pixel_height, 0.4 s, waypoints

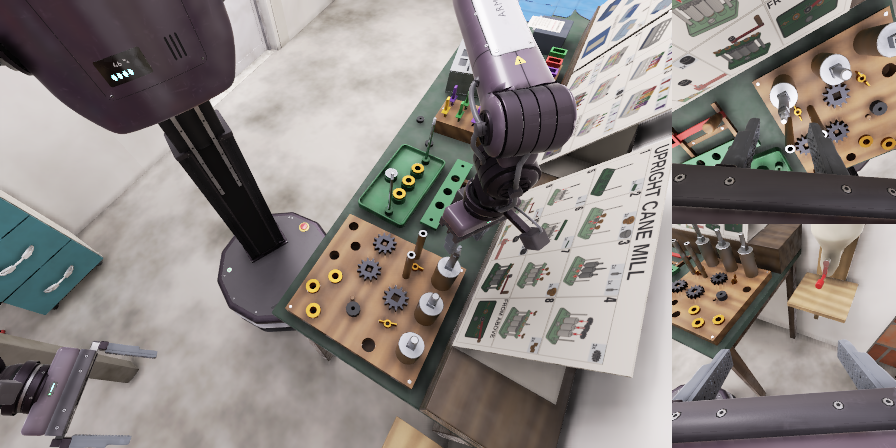R -371 553 26, 82 57 -4, -5 0 -100, 110. L 189 549 277, -1 100 0, -91 0 -42, 49. Base. Camera 766, -8 86 51, 100 9 0

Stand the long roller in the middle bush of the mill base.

R135394213 L452260125500501498480 B500500500
